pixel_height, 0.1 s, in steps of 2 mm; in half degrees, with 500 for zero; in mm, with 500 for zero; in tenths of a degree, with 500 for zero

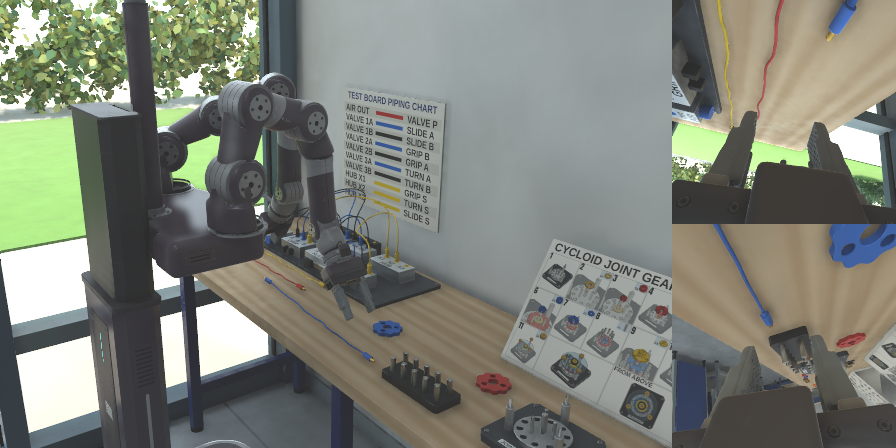R 60 684 1419, 38 76 -52, 87 -10 49, 50. L -204 664 1850, -36 81 47, -75 5 -66, 51. Base. Camera 1517, 0 31 95, 100 -1 0

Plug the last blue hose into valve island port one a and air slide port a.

R364319414482498498500 L267249418511512515500 B500500500
